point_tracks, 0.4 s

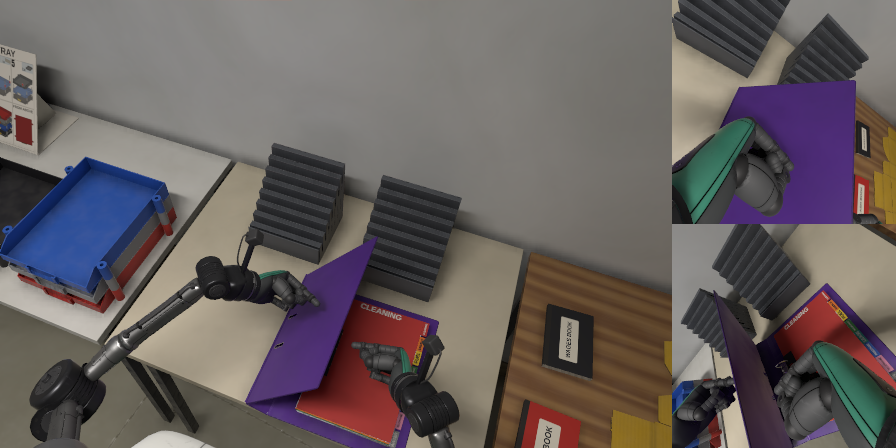R 40 236 989, -85 -21 48, 50 -4 87, 0, tips 21 44 80, 17 48 125, 6 44 74, -10 40 66, -22 39 60. L -45 161 1052, 85 52 9, -5 25 -97, 0, tips 21 -44 80, 18 -47 124, 6 -44 74, -10 -40 66, -22 -38 60. Base. Camera 1137, 2 -62 -78
0: (414.1, 368.2, 0.931)
1: (353.7, 347.7, 0.980)
2: (358.5, 345.1, 0.998)
3: (0.021, 0.044, 0.080)
4: (0.017, 0.048, 0.125)
5: (0.006, 0.044, 0.074)
6: (-0.010, 0.040, 0.066)
7: (-0.022, 0.039, 0.060)
10: (262.2, 271.7, 1.041)
11: (312.5, 304.1, 1.042)
12: (313.4, 300.2, 1.061)
13: (0.021, -0.044, 0.080)
14: (0.018, -0.047, 0.124)
15: (0.006, -0.044, 0.074)
16: (-0.010, -0.040, 0.066)
17: (-0.022, -0.038, 0.060)
base: (0.000, 0.000, 0.000)

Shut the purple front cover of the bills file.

0: (445.7, 390.2, 0.964)
1: (386.4, 372.9, 1.021)
2: (390.7, 372.6, 1.038)
3: (0.021, 0.045, 0.080)
4: (0.017, 0.047, 0.124)
5: (0.006, 0.043, 0.074)
10: (234.9, 265.6, 1.043)
11: (288.6, 291.0, 1.033)
12: (290.2, 288.1, 1.052)
14: (0.017, -0.049, 0.125)
16: (-0.010, -0.040, 0.067)
17: (-0.022, -0.038, 0.061)
